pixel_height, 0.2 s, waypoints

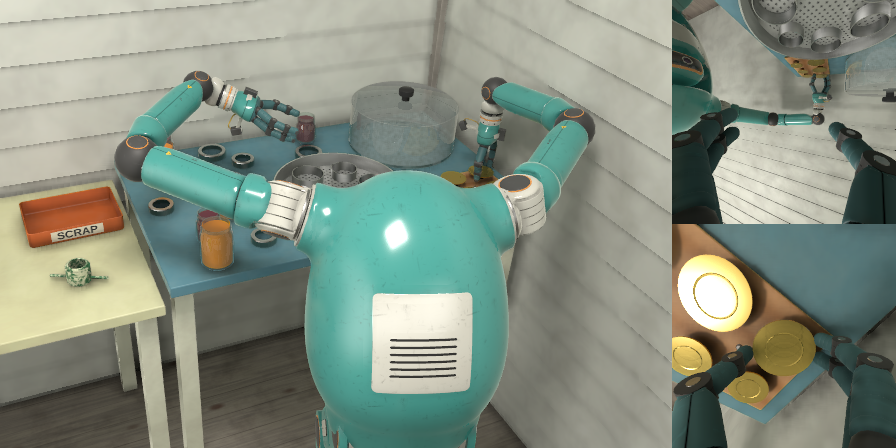R 454 1022 1850, 0 100 0, 42 0 91, 66, tips 0 -43 146, 12 40 147, -12 40 147. L -66 810 1654, 94 34 -2, 2 0 100, 101, tips 0 60 146, 12 -58 147, -12 -58 147. Base. Camera 1058, 3 55 83, 100 -5 0

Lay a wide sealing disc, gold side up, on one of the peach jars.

R478162060500479500498t500501500i500499500m500499500 L291122248t500500500i500500500m500500500 B500500500
